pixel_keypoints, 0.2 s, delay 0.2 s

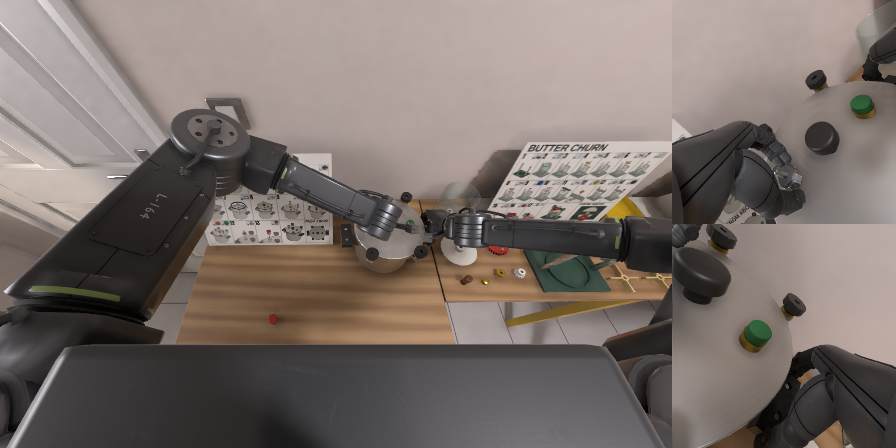R 273 22 675, 0 52 85, -2 -85 52, 66, tips 12 0 104, 20 78 105, 5 78 105, -9 36 47, -18 35 42. L 98 1 624, 0 53 85, -3 85 -53, 31, tips 13 -17 104, 18 -61 105, 6 -61 105, -9 -34 51, -18 -34 47. Base. Head 0 58. Camera 689, 0 -53 -85

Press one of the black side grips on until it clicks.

R605475500591525506586495494t504535496i499482500m500484498r500500500l500500500 L541458500536509503532490496t500499501i502501500m500500500r501501503l500501503 B500500500
